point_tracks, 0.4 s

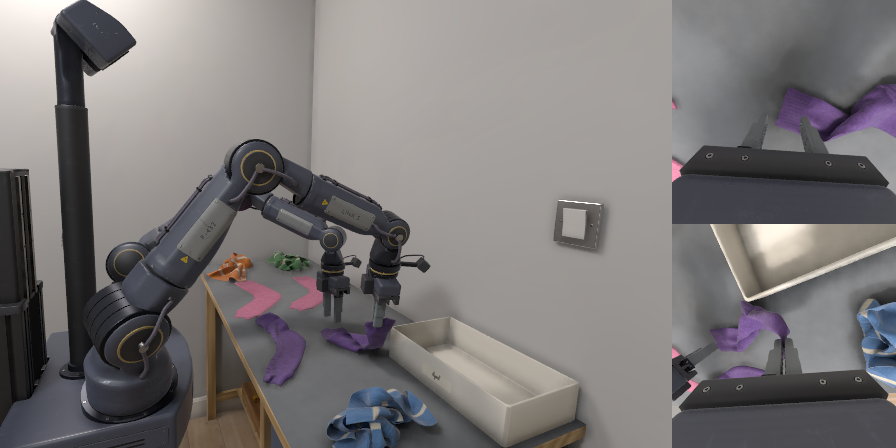R 95 222 888, -8 94 33, 18 34 -92, 3. L -11 263 1114, -1 99 11, 53 10 -84, 46. Base. Camera 1231, 4 -99 -14
0: (382.5, 272.4, 0.848)
1: (374.7, 316.3, 0.899)
2: (377.5, 322.1, 0.877)
10: (331.8, 273.3, 1.100)
11: (337.4, 317.5, 1.086)
12: (325.4, 310.6, 1.141)
base: (0.000, 0.000, 0.000)

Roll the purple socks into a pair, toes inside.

0: (382.5, 272.4, 0.849)
1: (374.9, 316.6, 0.898)
2: (377.4, 321.6, 0.879)
10: (333.9, 285.4, 1.094)
11: (338.7, 329.9, 1.083)
12: (326.6, 321.6, 1.138)
